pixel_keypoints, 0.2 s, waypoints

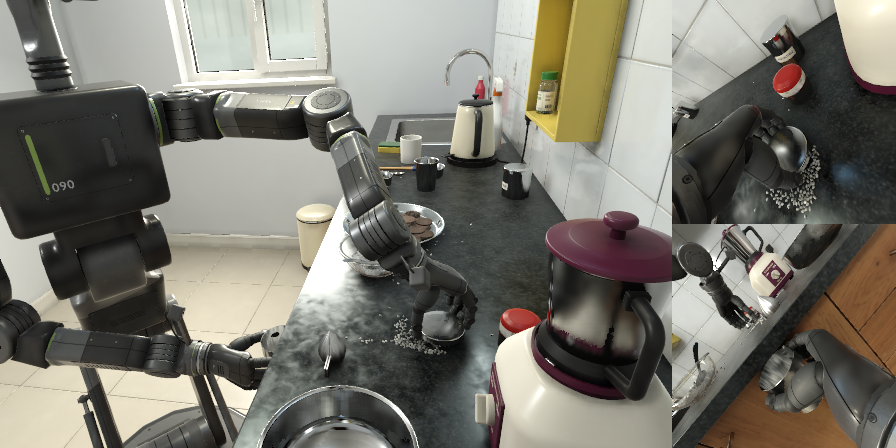R -103 234 831, 84 -20 50, 54 32 -78, 68, tips 15 5 124, 20 88 125, 4 89 125, -12 89 121, -28 89 109. L 181 173 730, 6 89 44, -96 17 -21, 72, tips 14 -2 124, 22 -89 125, 4 -89 125, -13 -82 121, -28 -84 109. Camera 1410, -6 -90 -42

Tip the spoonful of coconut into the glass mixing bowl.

R386712500438664493455694507t501522499i500488500m501494499r501496500l500500500 L626579447599680453642664450t502469498i499518499m500509499r500503499
